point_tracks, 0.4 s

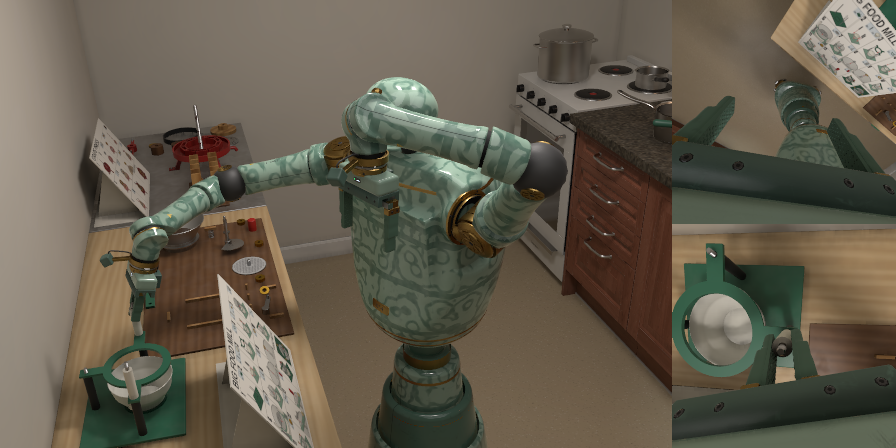R -488 217 1760, -25 92 32, -44 -40 81, 18. L 56 15 1294, 1 90 43, -60 -34 72, 110. Base. Camera 1168, -6 -88 -47
0: (141.7, 268.2, 1.722)
1: (135.4, 316.5, 1.744)
2: (132.0, 308.7, 1.775)
10: (367.3, 168.4, 1.242)
11: (344.4, 218.9, 1.341)
12: (390.3, 244.7, 1.247)
base: (0.000, 0.000, 0.000)

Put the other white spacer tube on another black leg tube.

0: (142.0, 270.2, 1.724)
1: (137.1, 322.0, 1.734)
2: (130.9, 307.4, 1.791)
10: (367.1, 168.4, 1.242)
11: (344.3, 218.9, 1.341)
12: (390.2, 244.7, 1.247)
